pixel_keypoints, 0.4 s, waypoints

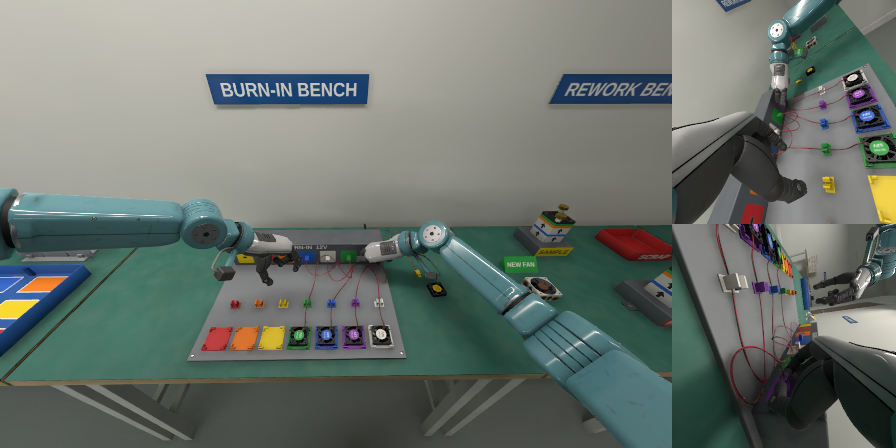R 98 105 680, -20 30 93, -98 1 -21, 0, tips 21 37 104, 19 56 109, 7 45 63. L -128 120 540, 3 79 61, -81 38 -44, 34, tips 15 -13 124, 15 -80 126, 6 -43 74. Base. Head 0 37. Camera 518, 0 -80 -60

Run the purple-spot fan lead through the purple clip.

R546542494534551496528551497t500500500i500500500m500500500 L436517501438580504455566498t500500500i500500500m500501499 B500500500
